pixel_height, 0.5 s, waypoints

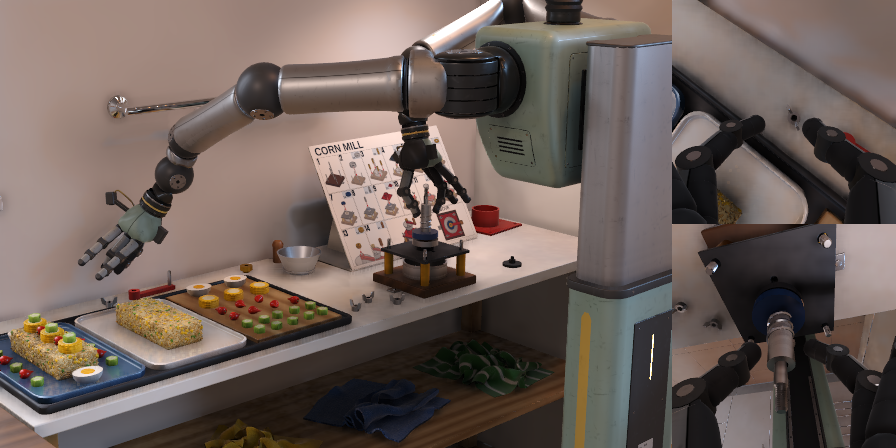R 192 580 2302, 15 97 -21, 84 -2 55, 35, tips 0 -29 145, 23 94 137, 0 24 147, -23 93 137. L -451 664 2140, -56 83 0, 29 19 94, 31, tips 0 25 145, 23 -103 129, 0 -24 146, -23 -103 129. Base. Camera 748, 0 26 97, 100 0 0

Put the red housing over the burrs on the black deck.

R424203175500500500499t500502500i500506496m500501500r500510492 L113267084500500500501t500500500i500500500m500500500 B500500500
